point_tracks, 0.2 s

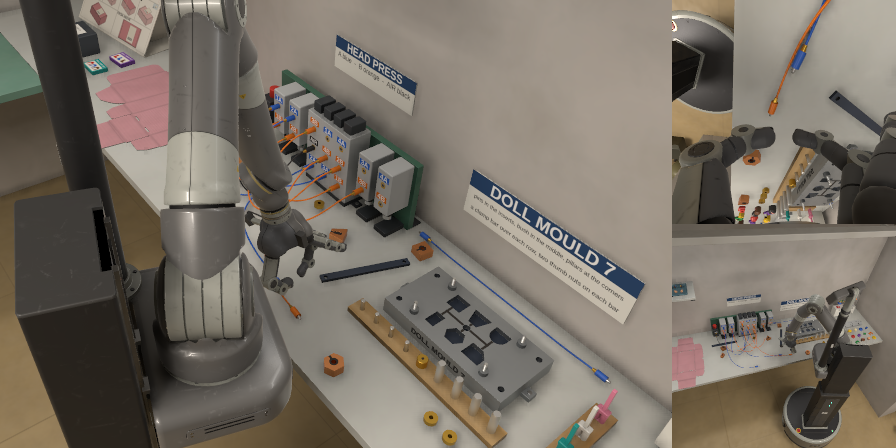R -86 119 1399, 17 77 61, 63 -56 54, 20, tips 0 -23 157, 30 125 157, 0 21 160, -30 123 158. Base. Camera 1107, 6 -75 -66
0: (282.4, 235.9, 1.326)
1: (288.5, 284.3, 1.388)
2: (300.9, 273.0, 1.410)
3: (0.000, -0.023, 0.157)
4: (0.030, 0.125, 0.157)
5: (0.000, 0.021, 0.160)
6: (-0.030, 0.123, 0.158)
base: (0.000, 0.000, 0.000)

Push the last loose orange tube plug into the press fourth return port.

0: (281.2, 241.1, 1.326)
1: (286.5, 289.8, 1.387)
2: (299.4, 278.9, 1.408)
3: (0.000, -0.023, 0.158)
6: (-0.030, 0.126, 0.155)
base: (0.000, 0.000, -0.001)
